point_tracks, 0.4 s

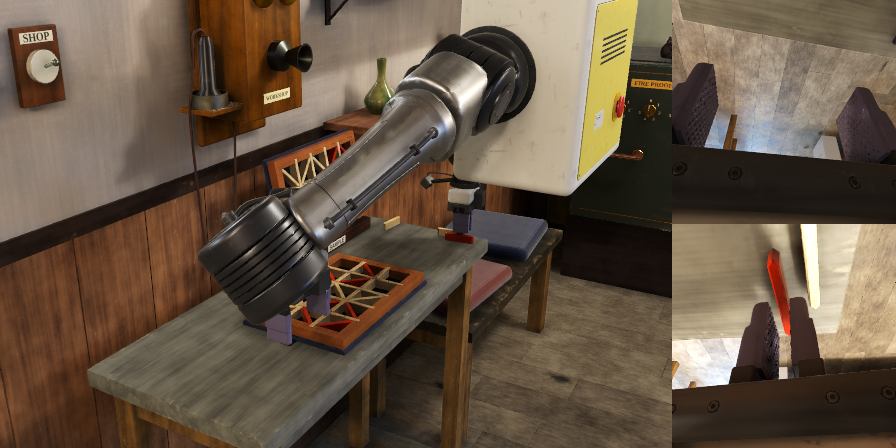R 304 5 1768, 0 94 35, 42 -32 85, 13. L -56 146 1121, 1 93 36, 52 -31 80, 94. Camera 668, -1 -94 -35
0: (464.1, 177.2, 1.726)
1: (459.4, 227.2, 1.755)
2: (463.1, 222.8, 1.782)
10: (295.9, 245.7, 1.079)
11: (318.5, 303.5, 1.167)
12: (276.7, 334.4, 1.076)

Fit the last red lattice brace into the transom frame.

0: (461.1, 182.7, 1.734)
1: (456.4, 232.3, 1.762)
2: (460.2, 227.8, 1.790)
10: (296.0, 245.8, 1.079)
11: (318.6, 303.5, 1.167)
12: (276.8, 334.4, 1.076)
